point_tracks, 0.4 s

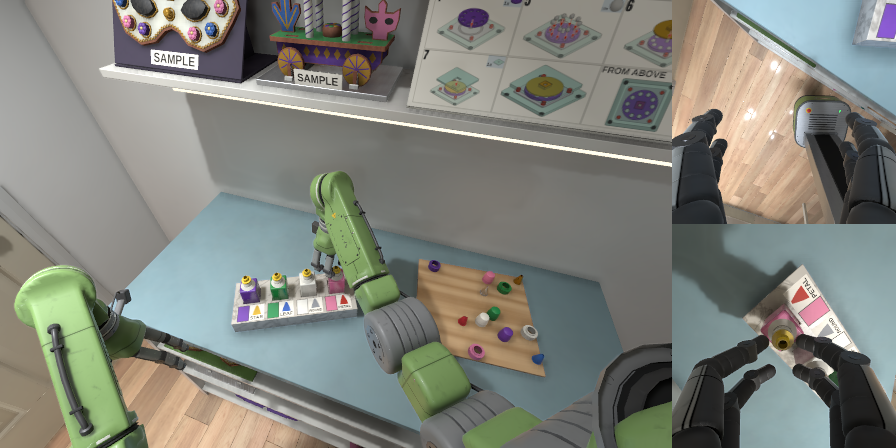R -15 111 793, -3 71 70, -50 59 -63, 28, tips 19 -23 146, 18 21 147, -18 17 146, -18 -18 146. L -391 279 588, 0 71 71, 99 -12 12, 126, tips 18 74 147, 18 -74 147, -18 -74 147, -18 74 147. Base. Head -10 45. Camera 780, 0 -71 -71
0: (330.4, 233.2, 0.709)
1: (334.0, 257.7, 0.808)
2: (325.0, 269.7, 0.778)
3: (0.019, -0.023, 0.146)
4: (0.018, 0.021, 0.147)
5: (-0.018, 0.017, 0.146)
6: (-0.018, -0.018, 0.146)
10: (109.0, 335.5, 0.504)
11: (179.5, 354.9, 0.597)
12: (102.5, 367.8, 0.579)
13: (0.018, 0.074, 0.147)
14: (0.018, -0.074, 0.147)
15: (-0.018, -0.074, 0.147)
16: (-0.018, 0.074, 0.147)
base: (0.000, 0.000, 0.000)
head: (-0.173, 0.784)

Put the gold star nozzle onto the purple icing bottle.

0: (330.5, 232.8, 0.708)
1: (334.0, 257.5, 0.806)
2: (325.2, 269.1, 0.777)
3: (0.019, -0.022, 0.147)
5: (-0.018, 0.021, 0.147)
6: (-0.018, -0.021, 0.146)
10: (109.1, 335.5, 0.504)
11: (179.6, 354.8, 0.597)
12: (102.5, 367.7, 0.580)
